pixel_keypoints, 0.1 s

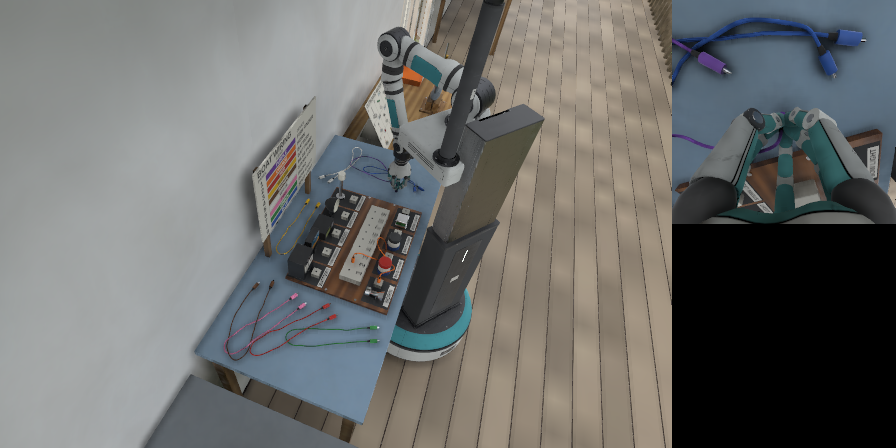R 292 -180 1961, 3 64 77, -8 77 -64, 4, tips 0 -9 145, 10 -3 145, 4 6 144, -6 12 146, -11 -7 146. Base. Camera 2196, 4 -65 -76

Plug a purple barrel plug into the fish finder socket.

R563414501561441498561443503t500509495i487504492m493489493r508485490l516508491 B500500500
